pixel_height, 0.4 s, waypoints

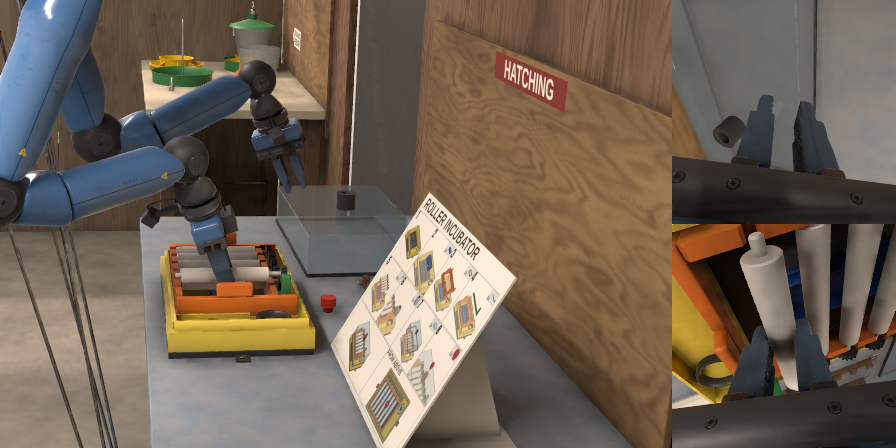R -160 609 1787, 27 92 28, -17 -24 95, 23. L -57 546 2170, 36 93 12, -93 35 7, 22. Base. Camera 710, 1 28 96, 100 -5 0

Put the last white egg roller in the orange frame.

R223275093500500500494 L294182164 B500500500
